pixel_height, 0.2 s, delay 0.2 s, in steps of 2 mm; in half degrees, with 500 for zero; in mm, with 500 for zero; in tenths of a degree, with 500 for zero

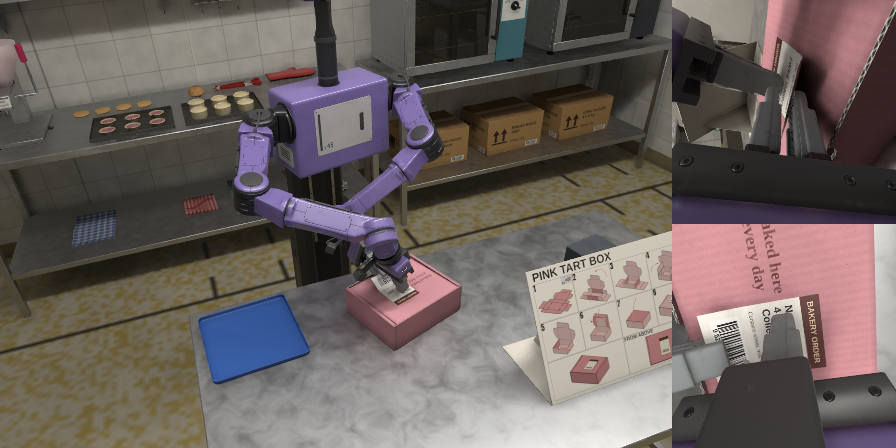R 115 897 1092, 28 94 20, 60 -1 -80, 0. L 68 890 1140, 56 37 -74, -22 93 30, 12. Base. Camera 1838, -4 54 84, 100 7 0

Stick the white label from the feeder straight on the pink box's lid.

R401286469500500500500 L375262481500500500500 B500500500
